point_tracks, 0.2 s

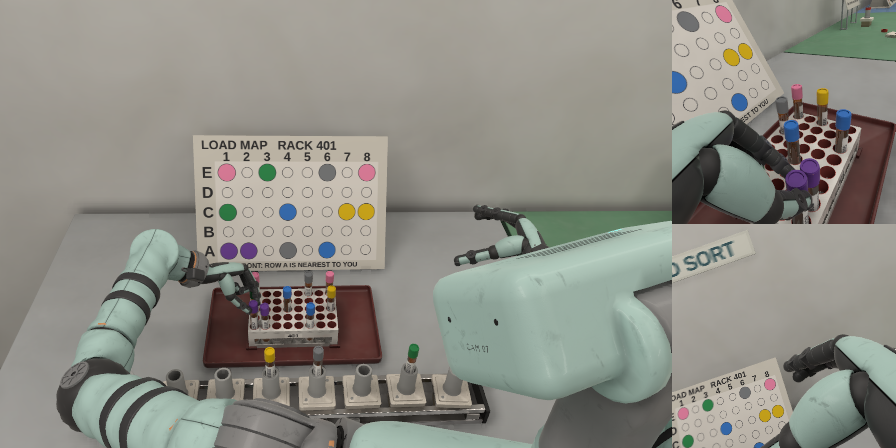R 189 15 784, -84 -2 55, 42 -67 62, 81, tips 13 -10 103, 18 89 104, 3 90 105. L -157 149 1044, 48 84 24, -55 51 -67, 4, tips 13 -28 105, 13 -51 105, 6 -38 53. Camera 883, 5 -78 -62
0: (561.5, 236.8, 0.718)
1: (460.2, 259.6, 0.753)
2: (479.8, 210.4, 0.815)
3: (0.013, -0.010, 0.103)
4: (0.018, 0.089, 0.104)
5: (0.003, 0.090, 0.105)
10: (215.8, 249.8, 1.015)
11: (246.3, 307.4, 1.036)
12: (254.7, 299.6, 1.052)
13: (0.013, -0.028, 0.105)
14: (0.013, -0.051, 0.105)
15: (0.006, -0.038, 0.053)

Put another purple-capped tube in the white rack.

0: (561.6, 236.8, 0.719)
1: (460.3, 259.6, 0.754)
2: (479.9, 210.4, 0.815)
10: (216.6, 251.5, 1.017)
11: (247.6, 308.3, 1.039)
12: (254.6, 301.8, 1.053)
13: (0.014, -0.036, 0.103)
14: (0.014, -0.045, 0.104)
